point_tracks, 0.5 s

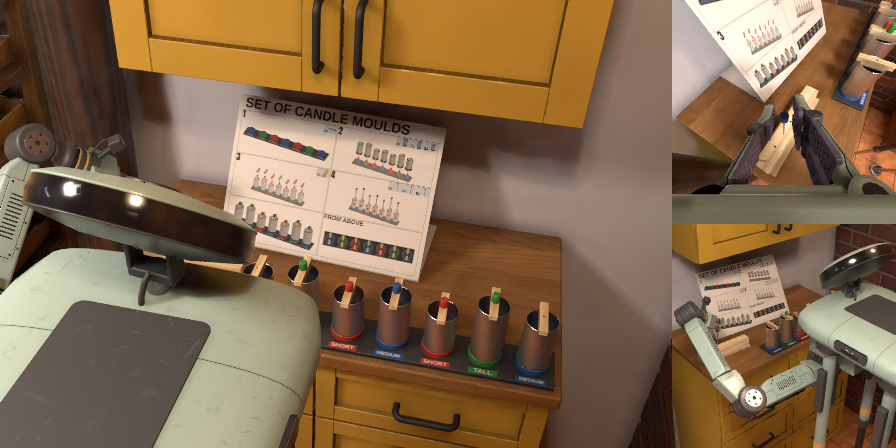R -331 -44 1465, 74 35 58, 30 60 -75, 22. Camera 1017, 3 -80 -60
0: (97.6, 174.3, 1.396)
1: (155.0, 193.1, 1.481)
2: (157.9, 206.0, 1.450)

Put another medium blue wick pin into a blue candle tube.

0: (105.1, 182.5, 1.410)
1: (161.5, 200.6, 1.495)
2: (164.6, 213.6, 1.464)
